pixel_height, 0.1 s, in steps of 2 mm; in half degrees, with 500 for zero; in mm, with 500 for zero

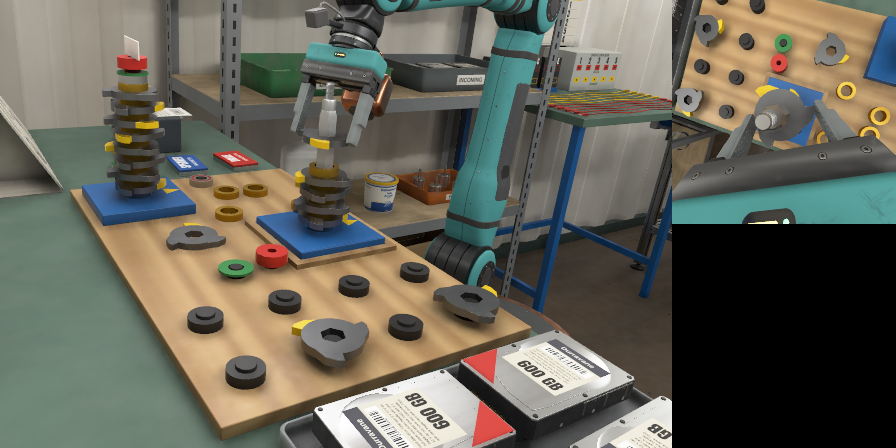R 2 216 883, -21 89 -40, -88 0 47, 81. Camera 1255, 3 38 93, 100 -8 0

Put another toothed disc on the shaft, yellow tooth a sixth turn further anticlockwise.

R323151504500500500486
